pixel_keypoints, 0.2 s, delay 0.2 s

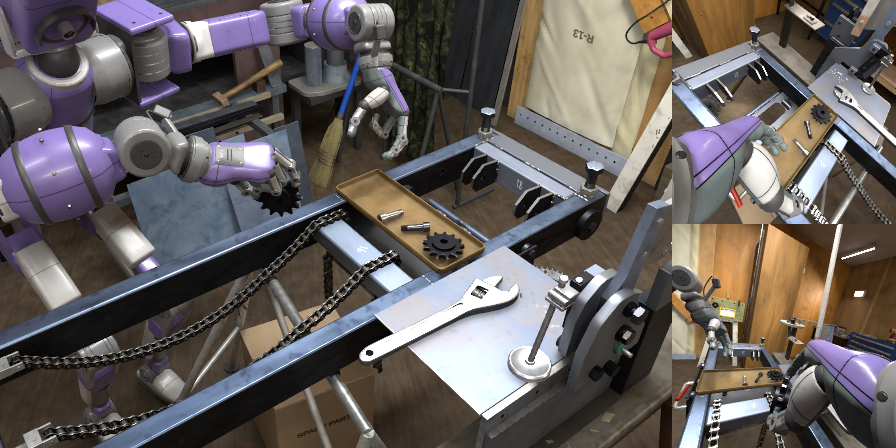R -96 -57 1025, 35 44 83, 93 -25 -26, 35, tips 15 13 124, 14 80 125, 7 45 63, -10 43 56. L 66 -152 1230, -46 88 -8, -83 -46 -33, 68, tips 15 -5 124, 24 -88 125, 7 -89 125, -10 -40 66. Base. Camera 1555, -1 -79 -61

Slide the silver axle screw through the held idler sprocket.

R382392480409459480432449484t502522497i502481497m500500500r500500500 L563289476515365511558392494t500500500i500500500m500500500r500500500 B500500500
